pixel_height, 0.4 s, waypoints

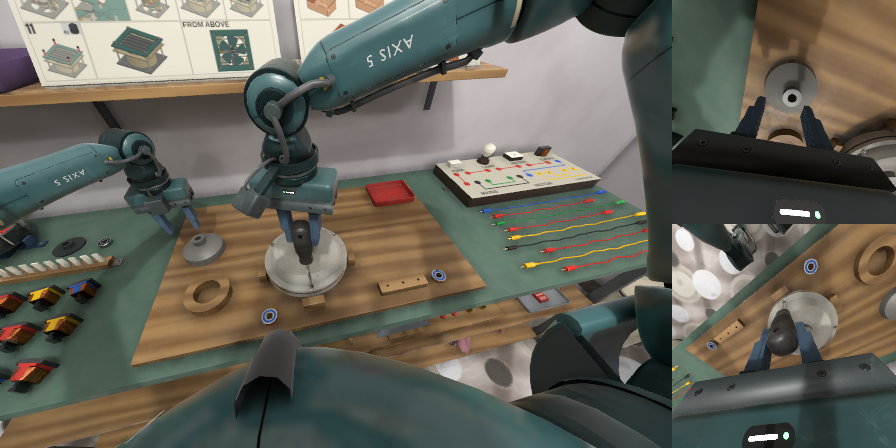R -56 278 256, 0 100 0, -99 0 16, 33. L -387 399 400, 0 100 1, 95 0 30, 50. Base. Camera 518, 0 70 71, 100 0 0

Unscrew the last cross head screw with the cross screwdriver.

R303235239500393501491 L182225119
